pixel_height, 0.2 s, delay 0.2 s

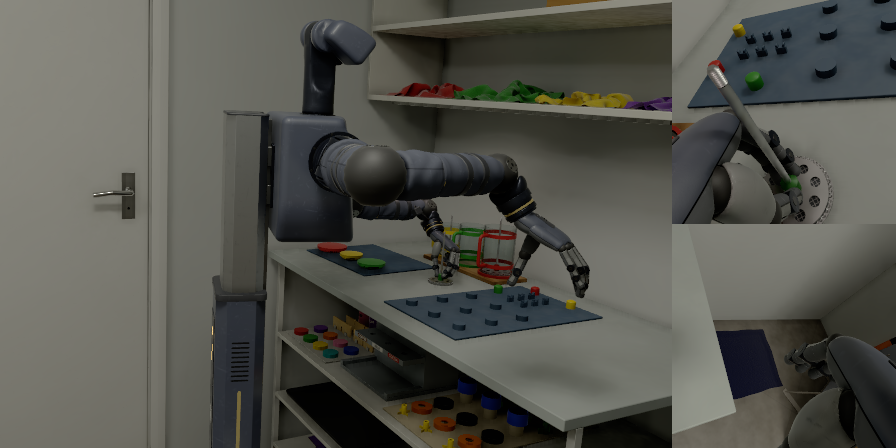R 399 324 1235, 0 100 0, 96 0 -29, 96, tips 15 -12 123, 21 106 124, 4 106 125, -13 107 122, -28 104 102. L 355 537 2108, -18 94 -28, -83 1 55, 8, tips 16 -36 123, 24 -58 125, 6 -59 125, -10 -43 56, -22 -42 51. Base. Camera 565, 1 19 98, 100 -5 0

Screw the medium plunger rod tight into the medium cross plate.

R545283240 L440272029500499501503t500503500i500498500m500498500r500500500l501500500 B500500500
